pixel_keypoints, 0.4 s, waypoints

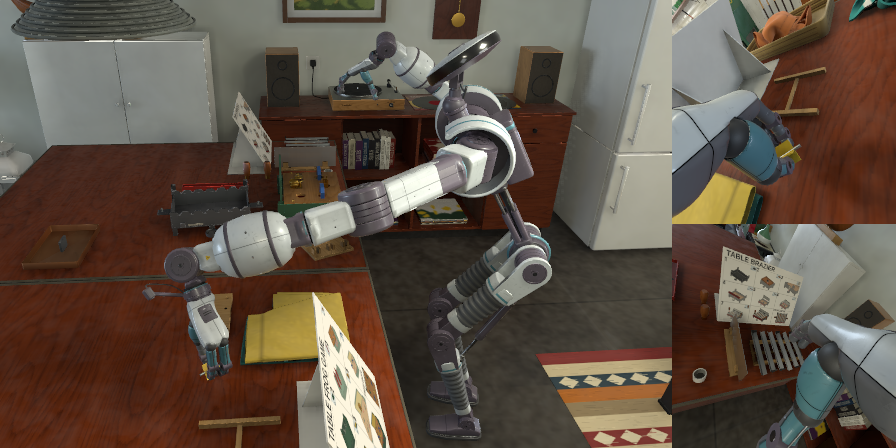R 93 -555 2470, -1 89 46, -83 -26 48, 119, tips 22 -30 142, 30 146 143, 6 147 144. L -294 338 1350, -1 88 47, -66 -36 66, 11, tips 22 -42 153, 34 -74 154, 9 -72 154. Base. Camera 1069, 1 -88 -47

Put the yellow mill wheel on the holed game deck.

R521266500t500500500i500500500m500501500 L371636494373695492378701497t501490497i500504498m500506497 B500500500
